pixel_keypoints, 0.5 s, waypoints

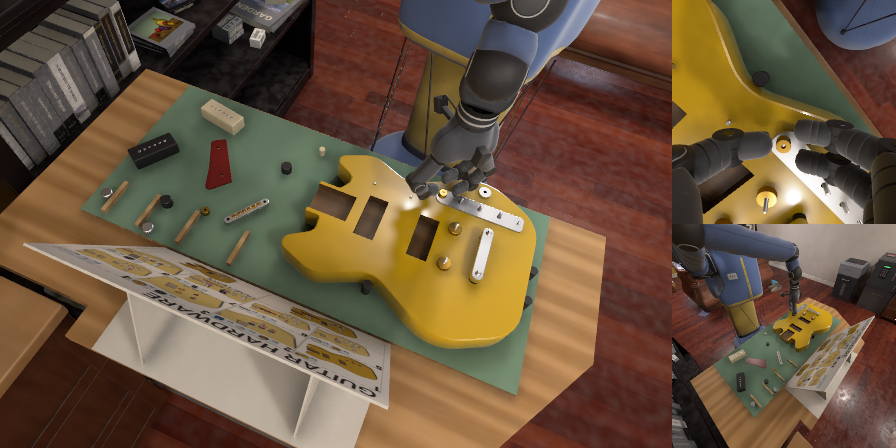R 192 -63 819, -7 52 85, 92 -29 26, 19, tips 0 -22 159, 15 17 159, -15 22 160. Base. Camera 716, 8 -52 -85

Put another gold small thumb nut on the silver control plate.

R515372453502450456515434461t500501500i500501500m500498500 B500500500
